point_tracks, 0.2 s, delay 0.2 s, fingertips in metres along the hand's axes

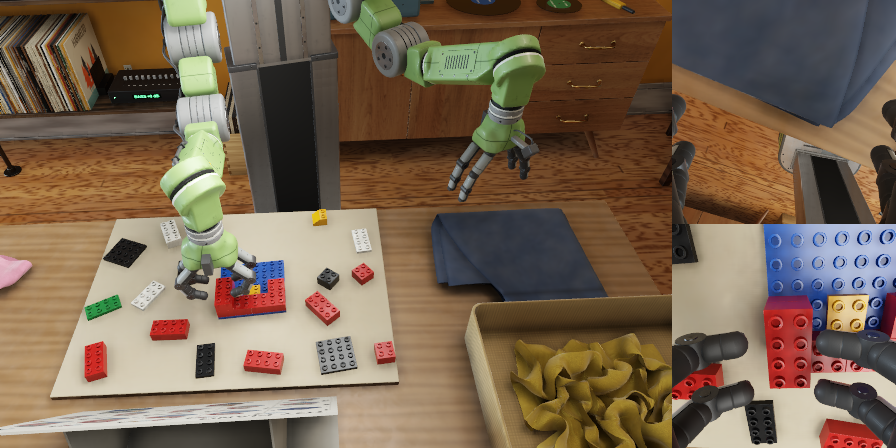R -213 122 964, 1 71 70, 99 -8 7, 39, tips 18 -29 130, 18 27 130, -18 27 130, -18 -28 130. L 306 -90 1044, 2 71 71, -90 32 -29, 126, tips 18 74 147, 18 -74 147, -18 -74 147, -18 74 147. Base. Camera 824, -2 -71 -71
0: (208.2, 244.6, 0.879)
1: (203.8, 290.3, 0.962)
2: (236.2, 287.4, 0.966)
3 thumb: (0.018, -0.029, 0.130)
4 index: (0.018, 0.027, 0.130)
5 middle: (-0.018, 0.027, 0.130)
6 ring: (-0.018, -0.028, 0.130)
10: (499.9, 128.3, 0.960)
11: (457.3, 189.2, 1.023)
12: (516.8, 167.9, 1.066)
13 thumb: (0.018, 0.074, 0.147)
14 index: (0.018, -0.074, 0.147)
15 middle: (-0.018, -0.074, 0.147)
16 ring: (-0.018, 0.074, 0.147)
base: (0.000, 0.000, 0.000)

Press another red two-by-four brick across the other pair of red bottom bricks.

0: (161.5, 257.8, 0.844)
1: (160.8, 304.5, 0.926)
2: (195.5, 299.8, 0.932)
4 index: (0.018, 0.028, 0.130)
5 middle: (-0.018, 0.029, 0.131)
6 ring: (-0.018, -0.029, 0.130)
10: (499.8, 128.4, 0.960)
11: (457.3, 189.3, 1.023)
12: (516.8, 168.0, 1.066)
